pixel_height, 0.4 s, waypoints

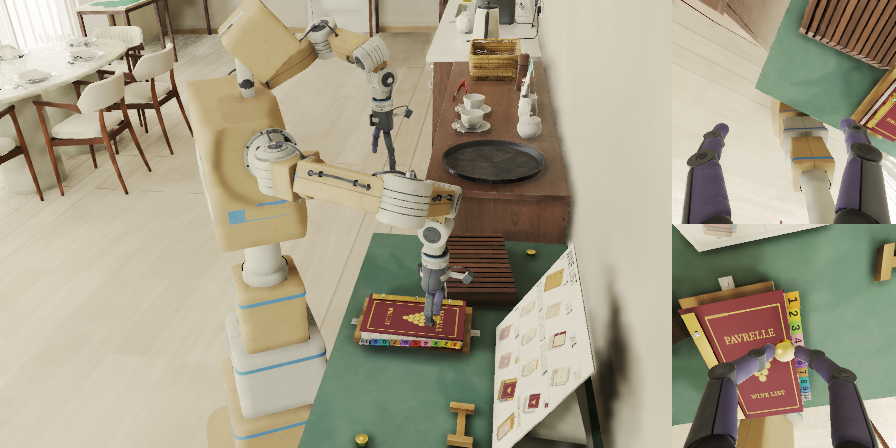R 177 900 1163, 0 100 -1, -43 0 -90, 19, tips 0 -17 146, 0 18 146. L 95 703 1652, 0 100 0, 28 0 -96, 126, tips 0 75 146, 0 -74 147. Base. Camera 1007, -3 48 88, 100 6 0

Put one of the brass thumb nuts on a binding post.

R442296109501417501485t500510497i500485494 L382157304500500500500 B500500500
